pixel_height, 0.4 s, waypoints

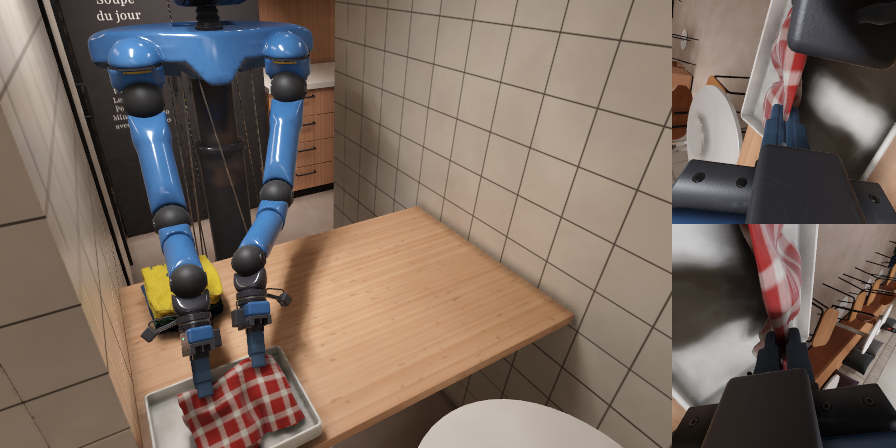R -258 727 550, 23 69 -69, 46 -70 -55, 11. L -162 727 623, 15 66 -74, -46 71 53, 4. Base. Camera 829, 1 52 86, 100 -1 0

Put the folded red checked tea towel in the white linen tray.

R202389096501500500489 L256361097501501500496 B500500500
